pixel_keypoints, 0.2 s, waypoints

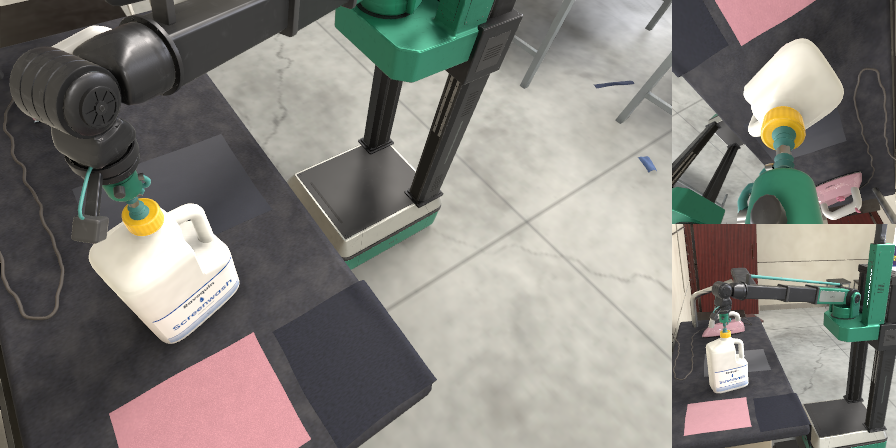R -255 -12 532, -6 55 83, -94 26 -24, 0. Camera 1618, 6 -55 -83

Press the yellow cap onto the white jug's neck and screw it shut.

R271398519315491512300491518
